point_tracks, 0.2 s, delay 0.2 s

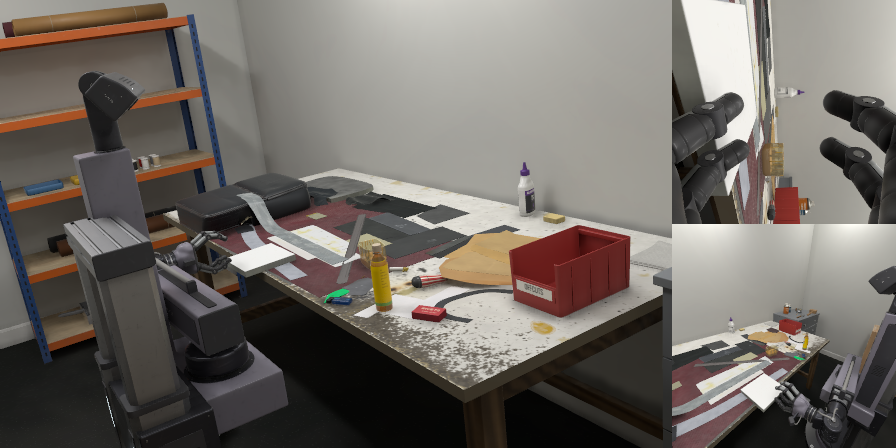R -342 75 2021, 87 -24 44, -13 -95 -27, 52, tips 19 -34 147, 18 34 147, -18 34 147, -18 -34 147. Camera 667, -14 -95 -28
0: (183.7, 258.3, 1.968)
1: (224.0, 259.0, 2.031)
2: (219.9, 236.6, 2.011)
3: (0.019, -0.034, 0.147)
4: (0.018, 0.034, 0.147)
5: (-0.018, 0.034, 0.147)
6: (-0.018, -0.034, 0.147)

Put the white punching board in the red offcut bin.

0: (186.9, 272.9, 1.981)
1: (226.9, 272.3, 2.044)
2: (222.4, 250.4, 2.023)
